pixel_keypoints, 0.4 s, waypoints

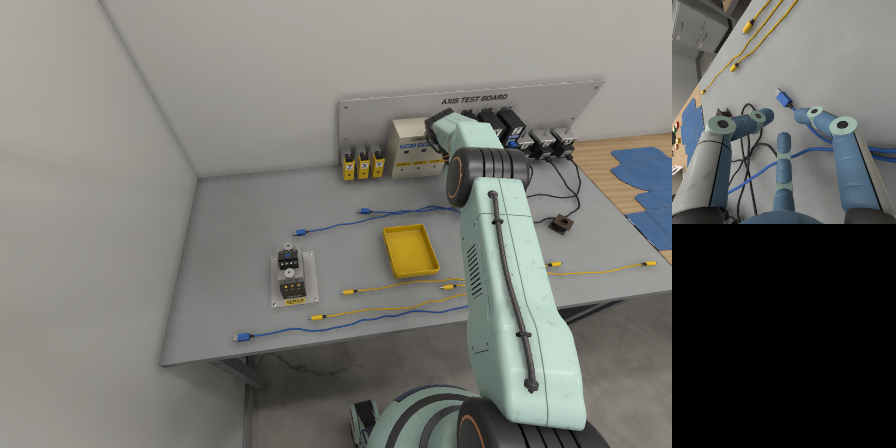R 406 -52 820, 48 84 24, -45 0 89, 28, tips 0 -22 147, 19 11 147, -19 11 147. Base. Head -8 54. Camera 1542, 0 -59 -81

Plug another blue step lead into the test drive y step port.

R621423510644476509629478509t500500500i500500500m500500500 B500500500
